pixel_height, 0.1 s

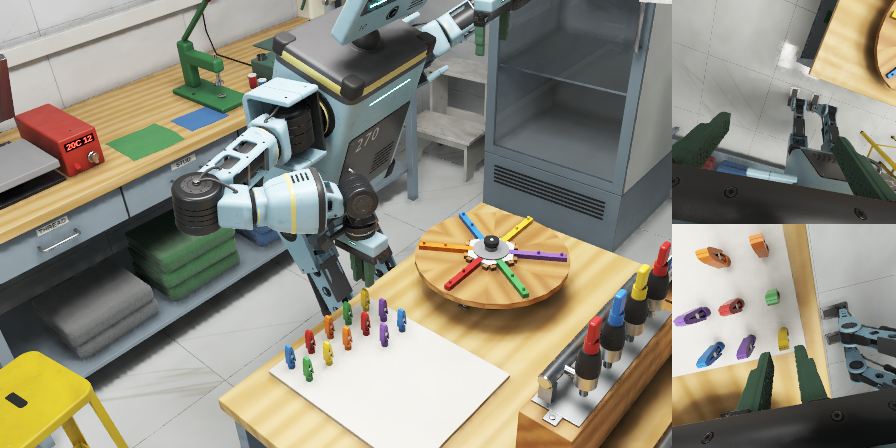R -20 932 1164, 0 100 1, -71 -1 70, 24. L 334 624 1670, 0 100 0, -62 0 -79, 110. Base. Camera 1023, -5 56 83, 100 8 0

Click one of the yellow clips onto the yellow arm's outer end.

R363282077 L491042400 B500500500
